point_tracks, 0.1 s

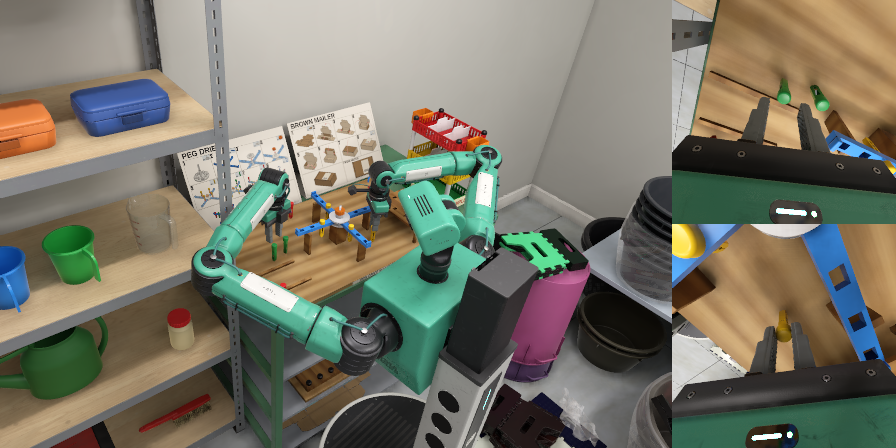R 132 5 1819, -8 79 61, -21 -61 77, 18. L -199 37 1677, -7 79 61, 60 -46 66, 33. Base. Camera 1166, 7 -80 -60
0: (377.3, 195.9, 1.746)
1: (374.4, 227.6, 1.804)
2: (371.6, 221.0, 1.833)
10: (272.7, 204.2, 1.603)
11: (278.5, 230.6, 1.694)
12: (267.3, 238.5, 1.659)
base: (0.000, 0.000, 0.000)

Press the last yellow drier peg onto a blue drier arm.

0: (377.5, 195.8, 1.745)
1: (374.0, 225.9, 1.810)
2: (372.5, 222.5, 1.825)
10: (272.8, 204.2, 1.603)
11: (278.6, 230.6, 1.694)
12: (267.4, 238.5, 1.659)
